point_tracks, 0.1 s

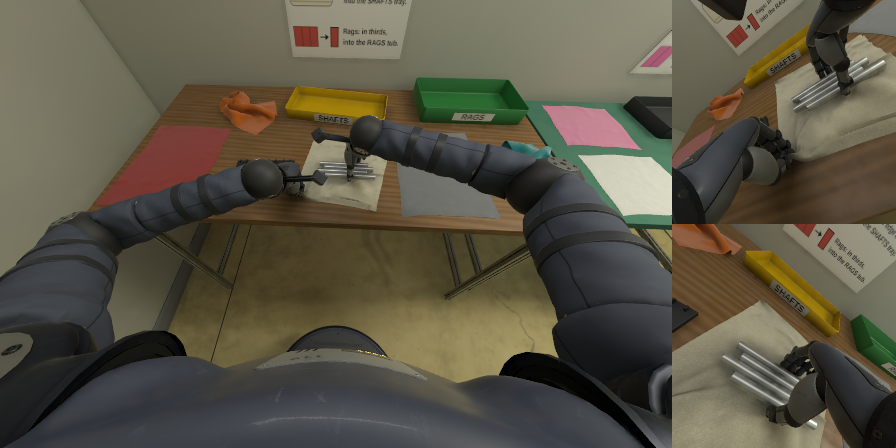R 41 -169 677, -7 52 85, 6 -85 53, 60, tips 15 9 125, 21 84 126, 4 84 125, -13 85 121, -28 87 109. L -107 -86 629, 7 45 89, 1 89 -46, 0, tips 17 -48 121, 25 -57 126, 4 -55 125, -12 -50 122, -28 -52 109. Base. Head 3 58. Camera 1353, 0 -53 -85
0: (354.4, 132.7, 0.575)
1: (348.2, 176.9, 0.656)
2: (348.9, 157.9, 0.698)
3: (0.015, 0.009, 0.125)
4: (0.021, 0.084, 0.126)
5: (0.004, 0.084, 0.125)
6: (-0.013, 0.085, 0.121)
7: (-0.028, 0.087, 0.109)
10: (285.7, 162.7, 0.523)
11: (296.6, 195.3, 0.625)
12: (297.1, 189.4, 0.634)
13: (0.017, -0.048, 0.121)
14: (0.025, -0.057, 0.126)
15: (0.004, -0.055, 0.125)
16: (-0.012, -0.050, 0.122)
17: (-0.028, -0.052, 0.109)
base: (0.000, 0.000, 0.000)
head: (0.052, 1.013)

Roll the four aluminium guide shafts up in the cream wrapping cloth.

0: (354.3, 132.8, 0.575)
1: (348.2, 176.5, 0.657)
2: (348.8, 158.3, 0.698)
3: (0.015, 0.012, 0.125)
4: (0.021, 0.083, 0.126)
5: (0.004, 0.083, 0.126)
6: (-0.012, 0.085, 0.121)
10: (287.0, 164.5, 0.520)
11: (297.8, 197.0, 0.622)
12: (298.4, 191.0, 0.631)
13: (0.019, -0.067, 0.110)
14: (0.020, -0.039, 0.118)
15: (0.005, -0.047, 0.121)
